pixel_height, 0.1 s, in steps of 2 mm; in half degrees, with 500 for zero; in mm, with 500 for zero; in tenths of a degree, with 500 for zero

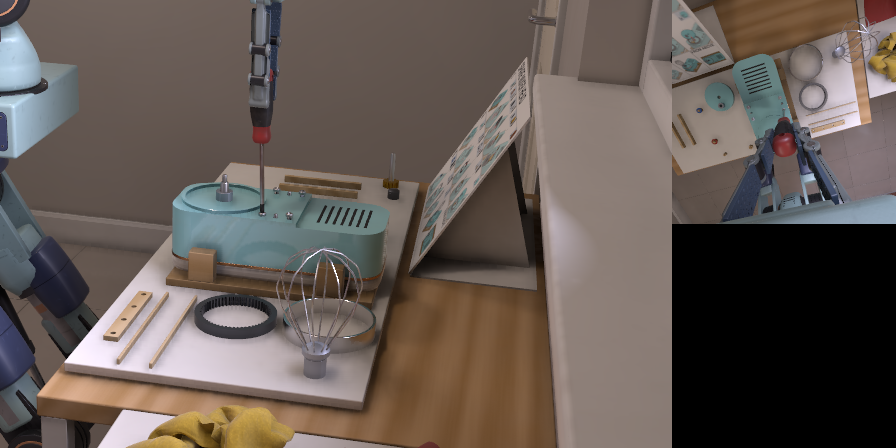R -74 344 1399, -1 100 1, -18 0 -98, 31. Base. Camera 1366, 2 35 93, 100 -6 0

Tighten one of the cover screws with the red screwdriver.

R262089509499502500491 B500500500
